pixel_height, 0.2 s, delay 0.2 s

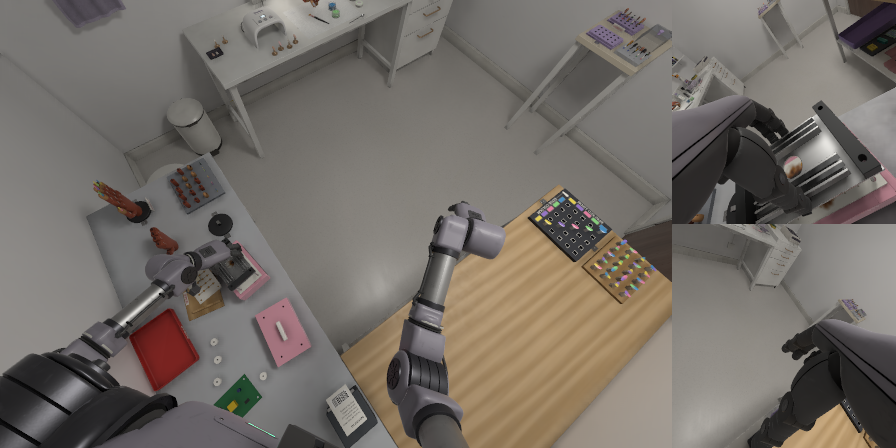R 337 737 279, 0 100 0, 38 0 93, 96, tips 15 -12 123, 26 105 124, 5 106 125, -16 106 122, -40 102 103. L -362 892 206, 0 100 0, -72 0 -69, 73, tips 15 1 126, 24 -88 126, 5 -88 125, -12 -42 56, -28 -40 51. Base. Camera 1052, 0 93 36, 100 0 0

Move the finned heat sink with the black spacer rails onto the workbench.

R449225315 L228265160500502500485t501476501i499513500m500512499r500500500l500500500 B500500500
